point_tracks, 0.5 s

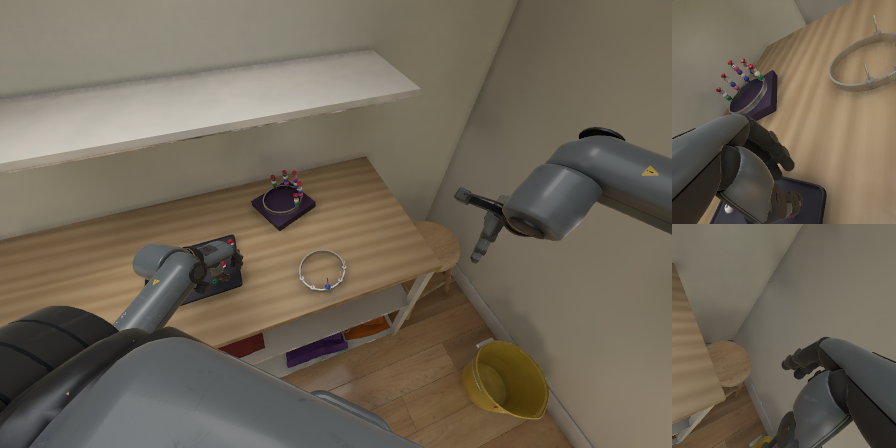R 306 26 526, 0 62 78, 61 -62 50, 96, tips 17 -13 122, 29 106 123, 6 107 125, -18 107 121. L -297 132 732, -1 62 78, -43 70 -56, 23, tips 17 -27 123, 25 -67 125, 6 -66 125, -13 -40 67. Camera 1500, 0 -63 -78
0: (518.4, 193.4, 0.433)
1: (475.9, 255.0, 0.497)
2: (494.2, 218.2, 0.555)
3: (0.017, -0.013, 0.122)
4: (0.029, 0.106, 0.123)
5: (0.006, 0.107, 0.125)
6: (-0.018, 0.107, 0.121)
10: (214.6, 246.2, 0.638)
11: (224.6, 275.9, 0.720)
12: (234.7, 263.7, 0.744)
13: (0.017, -0.027, 0.123)
14: (0.025, -0.067, 0.125)
15: (0.006, -0.066, 0.125)
16: (-0.013, -0.040, 0.067)

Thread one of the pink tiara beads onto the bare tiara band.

0: (518.8, 193.5, 0.433)
1: (476.2, 255.1, 0.498)
2: (494.6, 218.3, 0.555)
10: (200.1, 245.3, 0.643)
11: (211.5, 274.9, 0.725)
12: (222.2, 262.9, 0.749)
13: (0.017, -0.028, 0.124)
14: (0.025, -0.066, 0.125)
